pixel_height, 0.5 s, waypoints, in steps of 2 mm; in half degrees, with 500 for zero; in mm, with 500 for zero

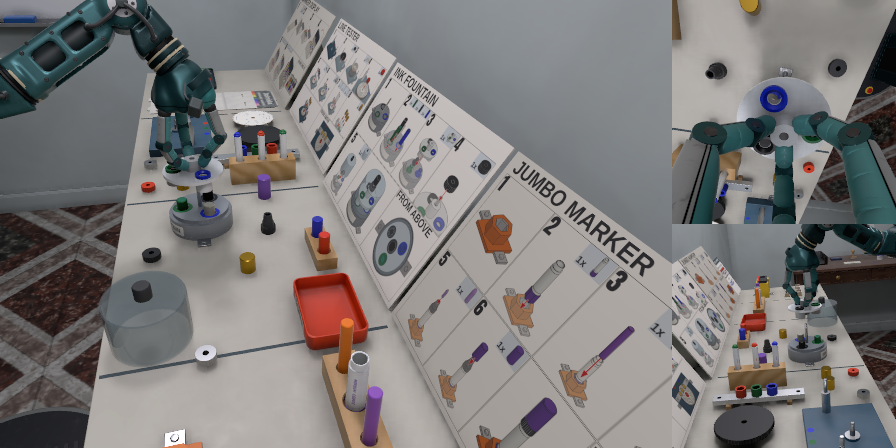R -228 363 731, 0 100 0, -100 0 6, 19, tips 0 -18 151, 15 9 151, -15 9 150. Camera 1361, 2 55 83, 100 -4 0

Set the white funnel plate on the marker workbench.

R192225473500500500485t500523487i471484480m528484480
